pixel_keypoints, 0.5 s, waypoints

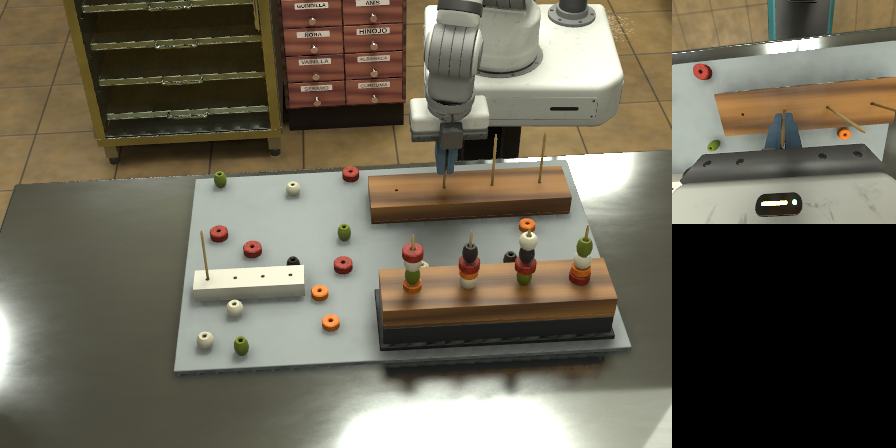R 168 -91 1532, 3 65 76, 100 -5 0, 3. Camera 1930, -4 -76 -65

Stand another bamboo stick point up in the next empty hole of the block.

R612335506594421505621420505
